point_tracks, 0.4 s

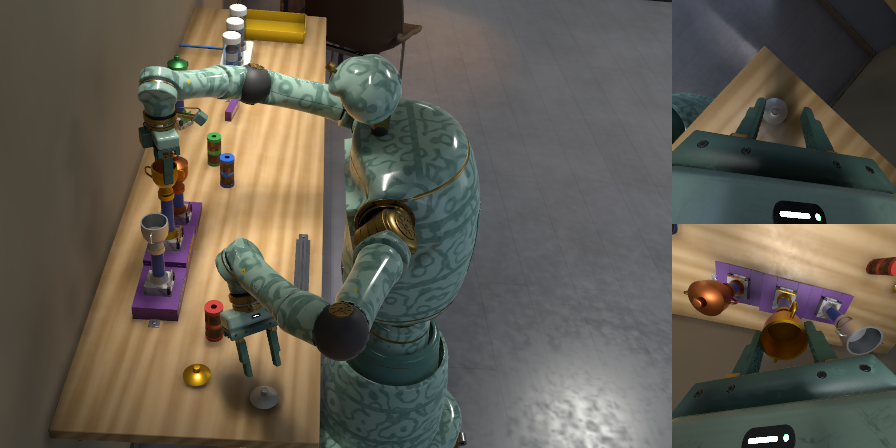R -380 -118 1664, -9 77 63, 44 60 -67, 55. L -143 272 1457, 17 96 22, -86 26 -44, 50. Base. Camera 1259, 9 -77 -63
0: (159.9, 123.5, 1.588)
1: (158.3, 160.6, 1.689)
2: (168.0, 179.4, 1.638)
10: (248.7, 305.5, 1.431)
11: (244.6, 369.6, 1.442)
12: (277.2, 357.5, 1.472)
base: (0.000, 0.000, 0.000)

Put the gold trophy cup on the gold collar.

0: (160.2, 123.6, 1.588)
1: (156.3, 156.1, 1.702)
2: (170.9, 184.3, 1.626)
10: (248.8, 305.4, 1.431)
11: (244.7, 369.6, 1.442)
12: (277.2, 357.5, 1.472)
